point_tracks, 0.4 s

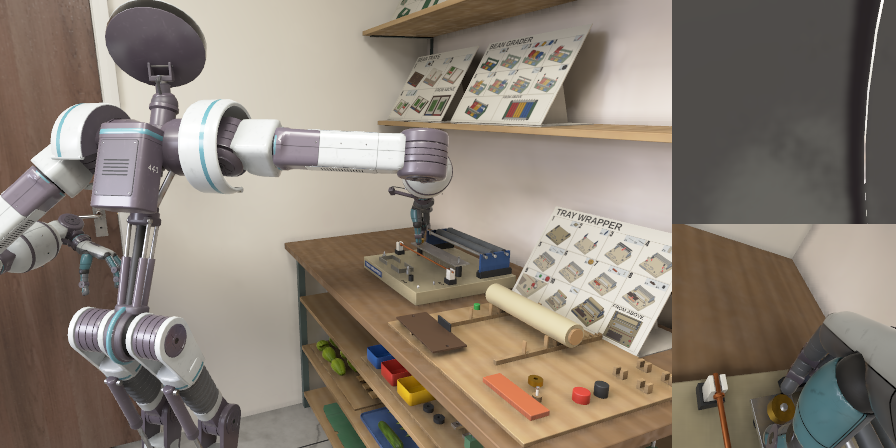R 303 47 1726, 3 97 23, 34 -22 91, 22, tips 21 29 153, 22 88 154, 9 55 92. L -761 203 1564, 19 96 -20, -98 21 7, 93, tips 21 -1 153, 30 -115 154, 6 -115 154. Base. Camera 1397, -2 -97 -24
0: (419.8, 203.4, 1.699)
1: (418.2, 237.7, 1.707)
2: (420.3, 234.8, 1.746)
3: (0.021, 0.029, 0.153)
4: (0.022, 0.088, 0.154)
5: (0.009, 0.055, 0.092)
10: (98.0, 249.5, 1.588)
11: (84.9, 288.8, 1.568)
12: (117.6, 282.0, 1.560)
13: (0.021, -0.001, 0.153)
14: (0.030, -0.115, 0.154)
15: (0.006, -0.115, 0.154)
base: (0.000, 0.000, 0.000)

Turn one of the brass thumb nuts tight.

0: (419.9, 203.4, 1.699)
1: (420.9, 237.7, 1.706)
2: (417.9, 234.7, 1.747)
4: (0.022, 0.087, 0.154)
5: (0.009, 0.054, 0.092)
10: (98.1, 249.5, 1.589)
11: (85.0, 288.8, 1.568)
12: (117.7, 282.0, 1.560)
13: (0.022, -0.002, 0.153)
